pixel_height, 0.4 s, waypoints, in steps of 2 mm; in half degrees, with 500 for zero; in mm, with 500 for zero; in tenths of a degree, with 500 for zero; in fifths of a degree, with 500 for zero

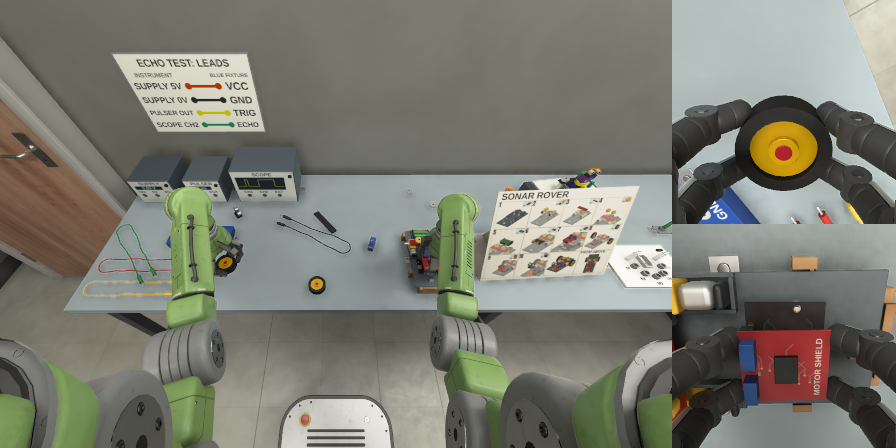R 300 731 420, 1 100 0, 1 0 -100, 47, tips 18 -31 146, 18 32 146, -18 32 147, -18 -31 146. L -322 676 383, 0 100 0, -50 0 -86, 36, tips 19 26 146, 18 -26 146, -18 -27 146, -18 27 146. Base. Head 0 52. Camera 1598, 0 79 62, 100 0 0

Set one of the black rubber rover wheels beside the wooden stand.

R429262432500500500486t500509498i500486497m500486497r500514497 L225263461500500500485t500487496i501520494m501519495r501480494 B500499500
